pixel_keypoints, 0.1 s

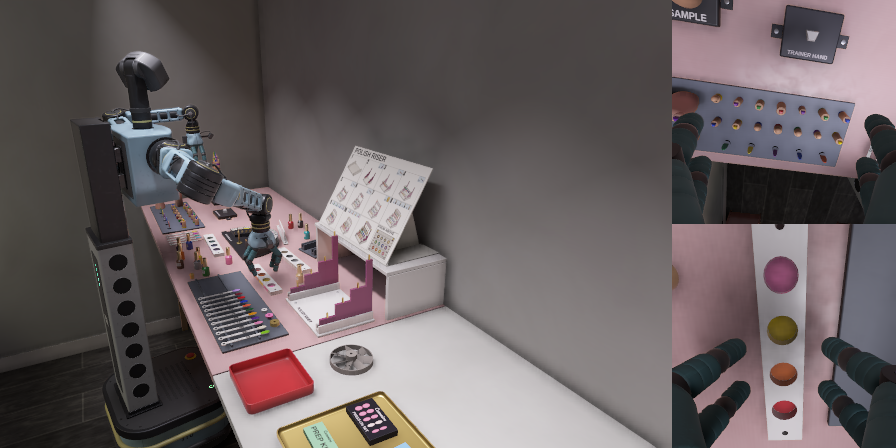R -239 145 1550, 1 94 33, -89 16 -43, 53, tips 18 -35 131, 19 35 131, -19 35 131, -19 -35 131. L -630 -277 2126, 1 94 33, 58 27 -77, 112, tips 19 66 131, 19 -66 131, -19 -66 131, -19 66 131. Base. Camera 1458, -1 -94 -33

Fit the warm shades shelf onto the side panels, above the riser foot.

R425513501438561502415568499t500500500i500500500m500501500r500500500 L358367500 B500500500
